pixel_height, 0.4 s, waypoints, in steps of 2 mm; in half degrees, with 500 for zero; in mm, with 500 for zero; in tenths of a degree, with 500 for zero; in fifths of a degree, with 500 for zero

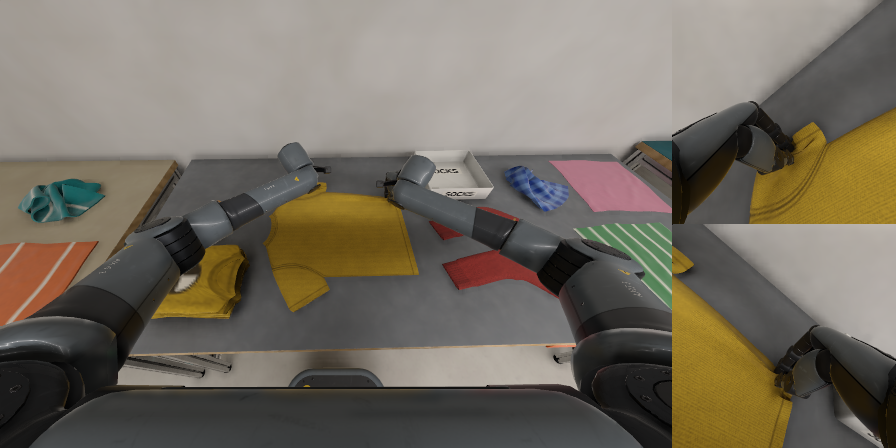R 187 559 557, 0 100 1, -1 -1 100, 0, tips 16 39 123, 24 52 125, 6 50 126, -13 48 121. L -97 558 616, 0 100 2, 2 2 -100, 0, tips 16 -37 124, 24 -51 125, 6 -49 125, -13 -48 121. Base. Head 0 52. Camera 1377, 0 79 62, 100 0 0

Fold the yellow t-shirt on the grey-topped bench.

R390195413508501500500t506536481i498479489m500487493r500500500 L308182420508500499500t506461479i498524488m500513493r500500500 B500500500 E500500
